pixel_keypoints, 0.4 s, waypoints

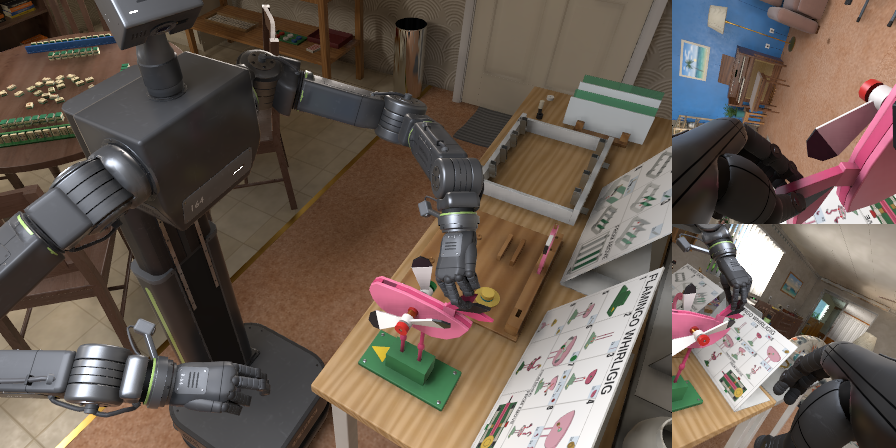R -128 238 726, 47 47 75, 88 -25 -40, 36, tips 13 15 105, 20 64 106, 5 64 105, -8 34 55, -18 32 50. L 214 125 830, 44 82 37, 53 -57 63, 3, tips 13 -29 104, 21 -44 106, 5 -46 105, -8 -36 47, -18 -35 43. Base. Camera 981, -4 -71 -70

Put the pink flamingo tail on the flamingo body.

R355712499395745502429738499t500500500r500500500l500500500 L599531508628611506624622510t503486495i498508497m500506497r500501500l501501501 B500500500
